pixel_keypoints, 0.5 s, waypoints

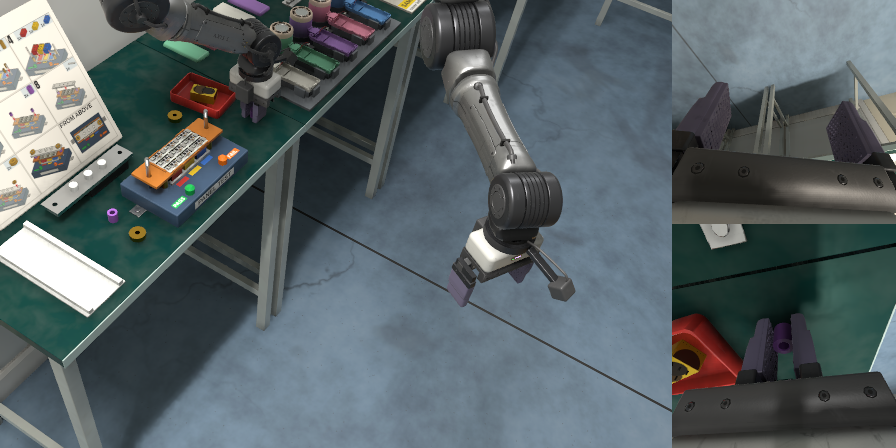R -174 -239 1517, -12 65 75, 85 45 -26, 17. L 221 82 1044, -12 65 75, -87 29 -39, 94. Base. Camera 1022, 12 -65 -75

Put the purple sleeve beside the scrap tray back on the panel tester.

R376228384371303391382311392 L674503500
